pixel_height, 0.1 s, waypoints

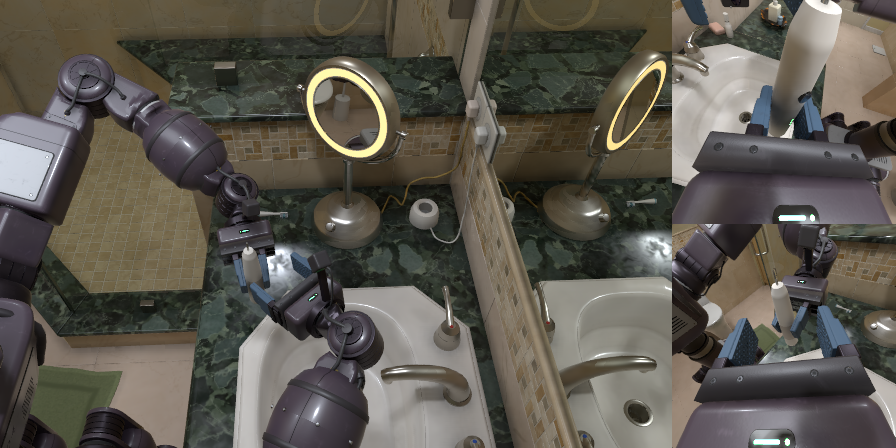R -87 762 516, -69 14 71, 71 -1 70, 74. L -138 836 562, 25 25 -94, -97 1 -26, 29. Camera 1087, 1 77 64, 100 -1 0

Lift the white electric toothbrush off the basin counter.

R278279324500499500500 L254281252500500500471
